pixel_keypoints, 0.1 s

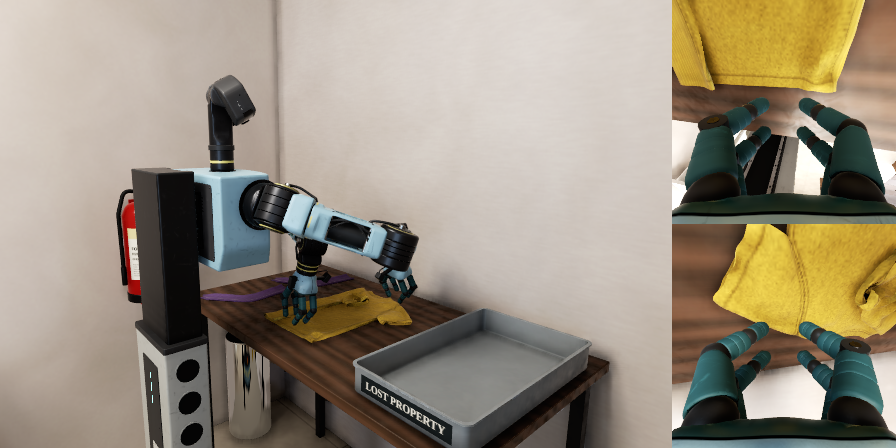R 198 221 1455, 10 86 50, -67 -31 67, 30, tips 19 -23 131, 19 23 131, -19 23 131, -19 -23 131. L -113 259 1295, -23 94 24, 61 33 -72, 30, tips 19 23 131, 19 -23 131, -19 -23 131, -19 23 131. Base. Camera 562, 0 -98 -18

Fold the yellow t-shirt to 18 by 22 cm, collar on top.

R563563488574617480559607487i500500500m500500500r500500500 L471583495470649486459637492t500500500i500500500m500500500r500500500 B500500500
